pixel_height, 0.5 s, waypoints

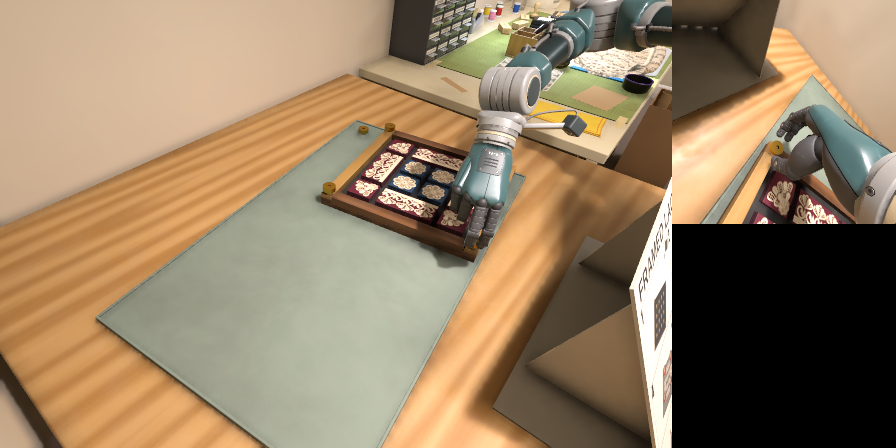R 246 457 508, -2 100 -4, -37 -4 -93, 31, tips 15 24 124, 24 70 126, 6 71 125, -10 40 58, -22 41 52. Base. Camera 522, 2 66 75, 100 -3 0

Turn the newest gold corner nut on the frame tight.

R475231064500386500501t500499500i500501500m500499500r500500505l501498508 B500500500
